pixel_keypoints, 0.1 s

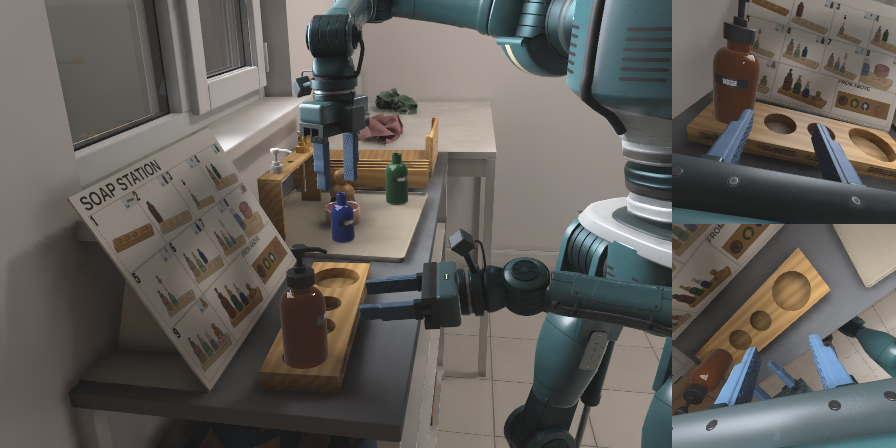R 2 -72 941, 4 94 34, 64 -29 72, 54. L 51 106 855, -97 11 21, 16 -36 92, 64. Base. Camera 1315, -5 -94 -35

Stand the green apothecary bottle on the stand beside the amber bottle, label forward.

R508310565497427564524411561 L621600502539589502533631502
